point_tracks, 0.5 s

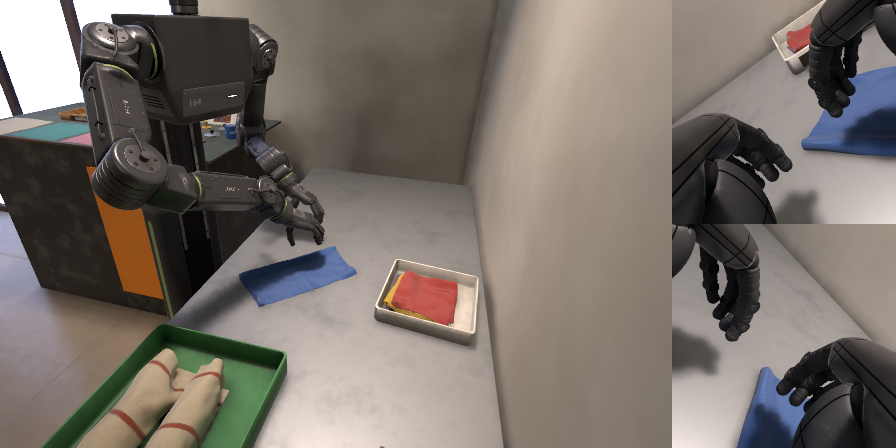R -85 43 1013, 2 78 62, 95 -21 24, 52, tips 13 7 104, 18 71 105, 3 72 105, -11 72 102, -23 74 91. L -89 -2 1094, 3 95 31, -97 -5 25, 52, tips 13 -7 104, 18 -71 106, 4 -72 105, -10 -72 103, -22 -70 93. Base. Camera 1383, 3 -88 -48
0: (299.8, 202.5, 0.938)
1: (290.4, 241.8, 1.004)
2: (316.1, 235.9, 1.021)
3: (0.013, 0.007, 0.104)
4: (0.018, 0.071, 0.105)
5: (0.003, 0.072, 0.105)
6: (-0.011, 0.072, 0.102)
7: (-0.023, 0.074, 0.091)
10: (302.3, 182.0, 1.057)
11: (293.1, 221.8, 1.103)
12: (316.5, 223.0, 1.085)
13: (0.013, -0.007, 0.104)
14: (0.018, -0.071, 0.106)
15: (0.004, -0.072, 0.105)
16: (-0.010, -0.072, 0.103)
17: (-0.022, -0.070, 0.093)
base: (0.000, 0.000, 0.000)

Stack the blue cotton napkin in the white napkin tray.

0: (299.6, 203.0, 0.936)
1: (290.2, 242.3, 1.002)
2: (315.9, 236.4, 1.019)
3: (0.013, 0.007, 0.105)
4: (0.018, 0.072, 0.105)
10: (302.1, 182.3, 1.055)
11: (293.0, 222.2, 1.102)
12: (316.3, 223.4, 1.084)
17: (-0.023, -0.074, 0.091)
base: (0.050, -0.137, 0.249)
